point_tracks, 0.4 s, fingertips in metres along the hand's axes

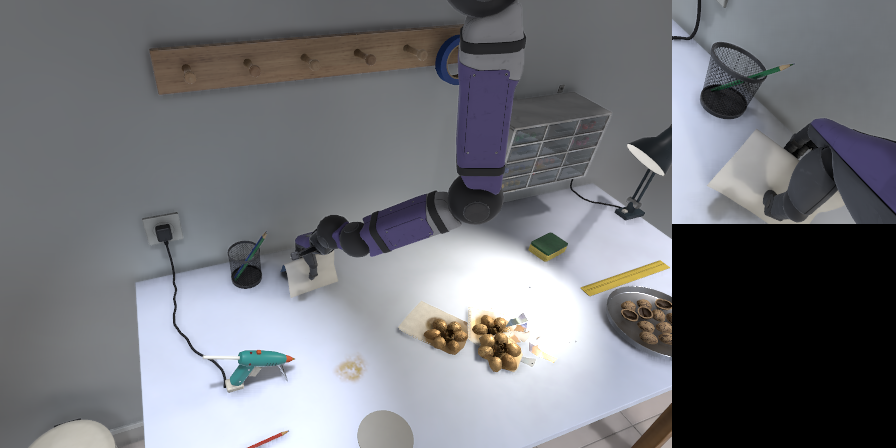R -78 113 1227, -4 78 63, -44 -58 68, 42, tips 15 15 122, 21 72 123, 4 72 123, -13 72 119, -28 77 107. Base. Camera 904, 4 -78 -63
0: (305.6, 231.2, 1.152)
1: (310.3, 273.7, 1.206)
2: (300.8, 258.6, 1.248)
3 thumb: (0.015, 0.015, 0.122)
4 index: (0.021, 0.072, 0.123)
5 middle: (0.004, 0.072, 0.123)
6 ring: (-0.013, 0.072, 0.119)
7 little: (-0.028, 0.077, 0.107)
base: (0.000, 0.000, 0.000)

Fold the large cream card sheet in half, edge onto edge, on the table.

0: (305.8, 229.5, 1.148)
1: (308.7, 269.3, 1.210)
2: (302.6, 259.7, 1.237)
3 thumb: (0.015, 0.029, 0.122)
4 index: (0.021, 0.061, 0.123)
5 middle: (0.004, 0.062, 0.123)
6 ring: (-0.013, 0.062, 0.119)
7 little: (-0.028, 0.066, 0.108)
